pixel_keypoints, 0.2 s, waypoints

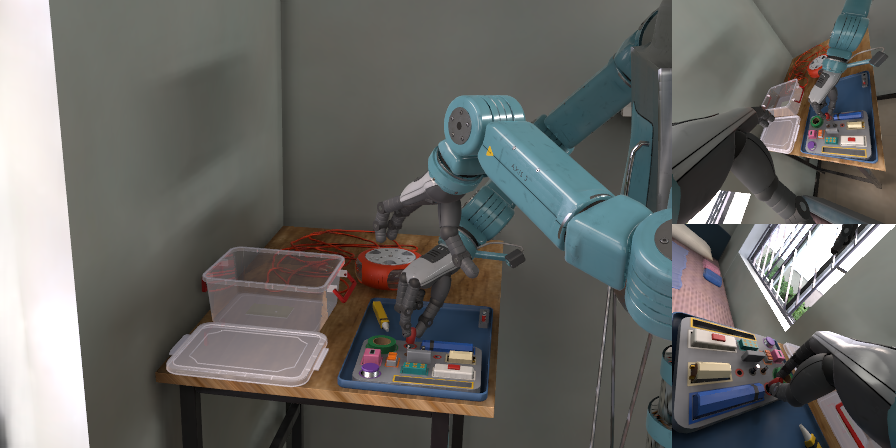R 119 162 1331, -23 96 15, -81 -11 -58, 1, tips 15 35 124, 16 58 125, 7 44 63. L 116 48 1096, -1 95 30, 56 25 -79, 96, tips 15 36 106, 21 -129 107, 4 -130 108. Base. Camera 598, 1 -95 -30

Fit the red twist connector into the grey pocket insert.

R594550502579660501571660503t502515495i503485495m500500500 L593418500620575500562536500t500500501m500500500 B500500500
